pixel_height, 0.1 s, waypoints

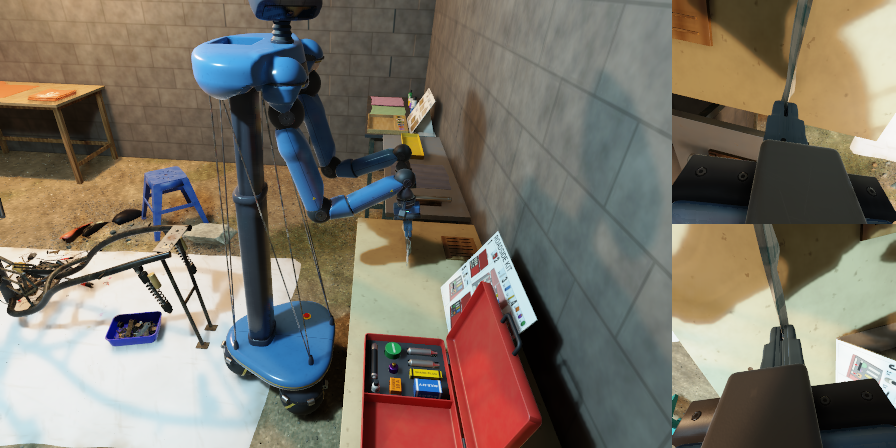R 294 826 1331, 16 99 -1, 98 -16 -11, 2. L 321 825 1579, 17 99 -2, -98 17 11, 2. Base. Camera 980, 1 51 86, 100 -2 0

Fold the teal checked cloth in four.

R397235138499500499498 L396204138500500499498 B500500501
